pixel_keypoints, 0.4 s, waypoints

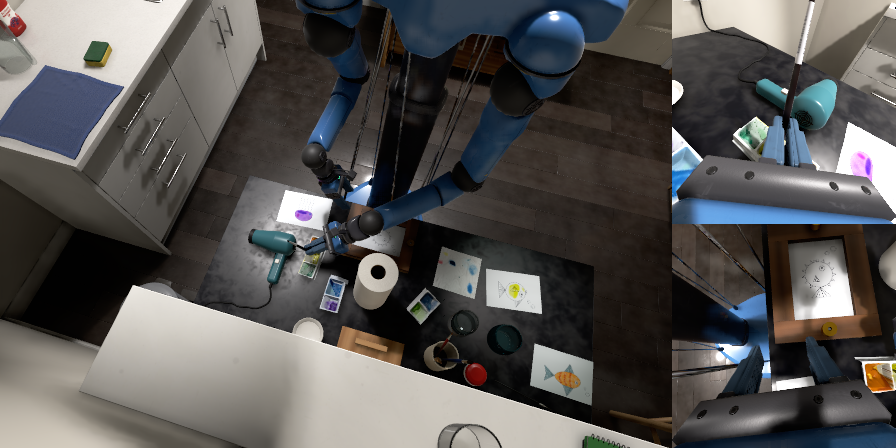R 37 -90 1307, 46 50 74, -20 87 -46, 60. L -84 83 1241, -86 38 35, -24 -89 39, 8. Base. Camera 1244, 2 -40 -91

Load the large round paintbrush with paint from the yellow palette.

R493428500 L504516497472534494473542497 B500500500
